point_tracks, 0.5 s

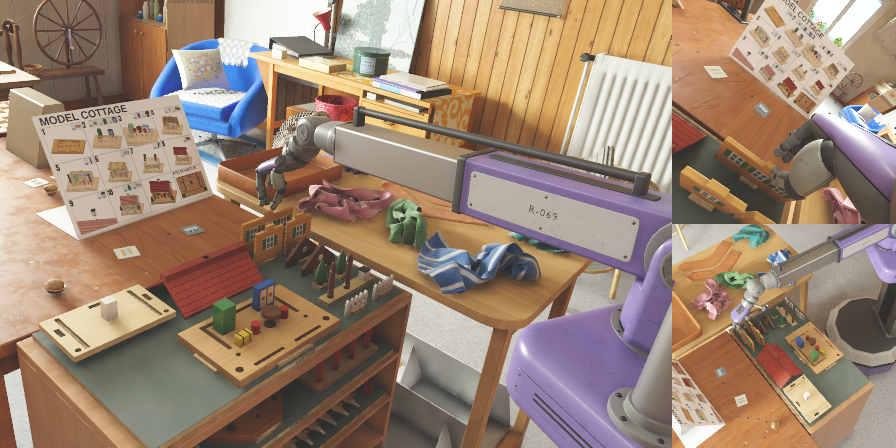R -159 -51 1365, -11 90 43, -76 -35 55, 14, tips 15 33 122, 24 62 123, 7 62 123, -9 31 78, -18 32 70. Base. Camera 692, 10 -90 -43
0: (270.9, 153.4, 1.314)
1: (273.0, 203.9, 1.356)
2: (263.0, 199.1, 1.375)
3: (0.015, 0.033, 0.122)
4: (0.024, 0.062, 0.123)
5: (0.007, 0.062, 0.123)
6: (-0.009, 0.031, 0.078)
7: (-0.018, 0.032, 0.070)
base: (0.000, 0.000, 0.000)

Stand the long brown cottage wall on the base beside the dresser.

0: (270.7, 162.6, 1.323)
1: (272.8, 212.5, 1.365)
2: (262.9, 207.6, 1.384)
7: (-0.018, 0.033, 0.071)
